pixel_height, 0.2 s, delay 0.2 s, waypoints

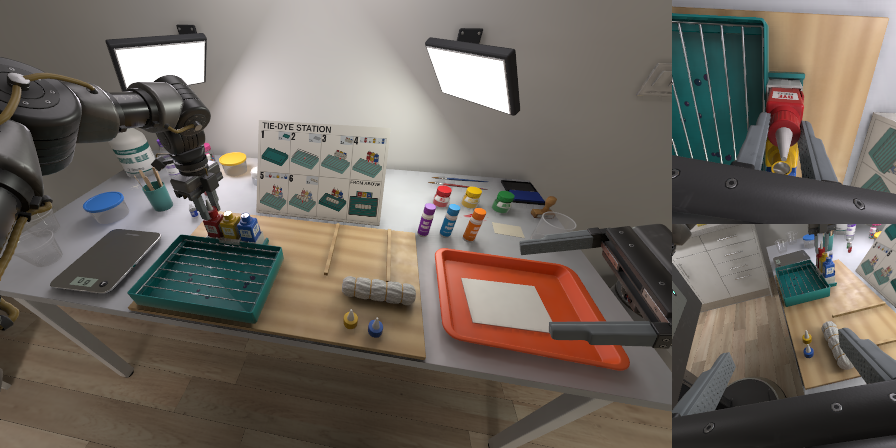R 251 259 194, -88 42 23, 24 -3 97, 110. L -333 426 553, -1 100 0, 35 0 94, 30. Camera 560, 0 65 76, 100 0 0

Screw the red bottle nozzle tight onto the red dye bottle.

R544282301 L210210133500603500496
